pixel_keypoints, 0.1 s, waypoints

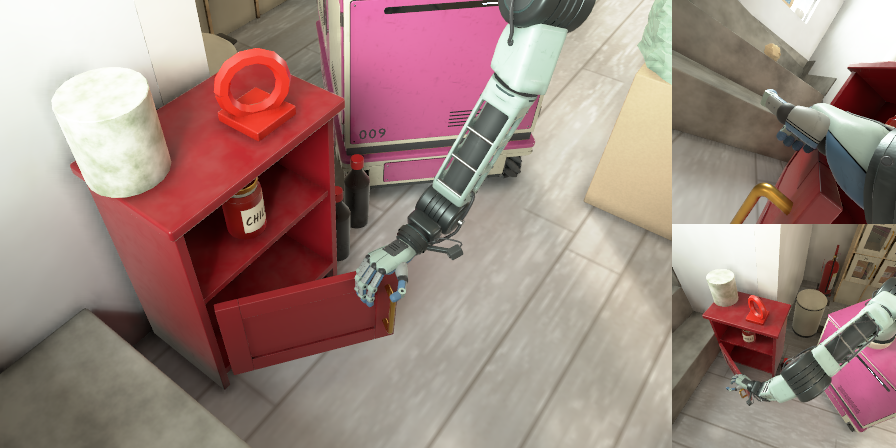R 78 141 1114, -29 91 30, -75 -3 -66, 0, tips 67 64 64, 18 60 106, 3 60 106, -11 61 102, -22 61 91. Camera 1193, -2 -68 -74

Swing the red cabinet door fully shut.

R549487543528562551520561553t500500500i500500500m500500500r501501501l499501502
